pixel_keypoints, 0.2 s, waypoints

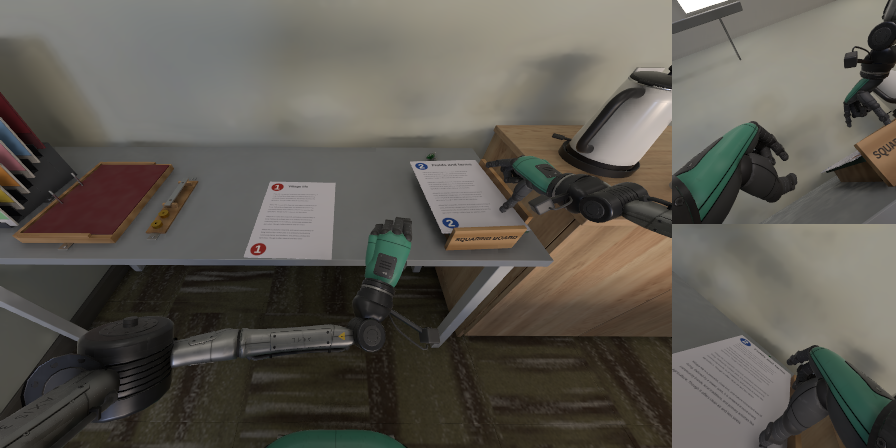R 398 -94 612, -11 21 97, -18 -97 18, 71, tips 14 -12 123, 15 106 124, 6 44 75, -10 40 67, -21 39 60. L 143 14 524, 36 -44 83, -10 86 50, 11, tips 15 -28 124, 15 -65 126, 7 -44 74, -10 -40 66, -21 -39 59. Base. Head 0 36. Camera 482, 0 -69 -73

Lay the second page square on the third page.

R705405486666467488654411490t500499500i500500501m500500500r500500500l500500500 L557556500564519503568497497t499500500i500500500m500500500r500500500l500500500 B500500500
